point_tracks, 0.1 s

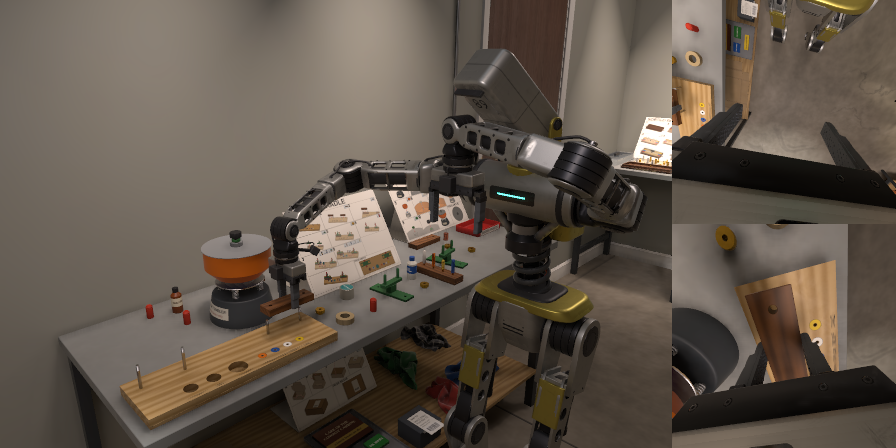R -130 212 1474, 3 95 30, 66 21 -72, 45. L 270 -4 1212, 3 95 31, 66 22 -72, 110. Base. Camera 773, -3 -95 -31
0: (285.6, 259.3, 1.438)
1: (281.0, 296.2, 1.498)
2: (295.1, 303.7, 1.450)
10: (456.6, 169.3, 1.175)
11: (478.7, 227.7, 1.166)
12: (431.7, 215.3, 1.259)
base: (0.000, 0.000, 0.000)

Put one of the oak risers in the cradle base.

0: (284.6, 260.6, 1.443)
1: (280.7, 297.6, 1.500)
2: (292.7, 304.1, 1.460)
10: (456.7, 169.3, 1.175)
11: (478.8, 227.6, 1.166)
12: (431.7, 215.2, 1.259)
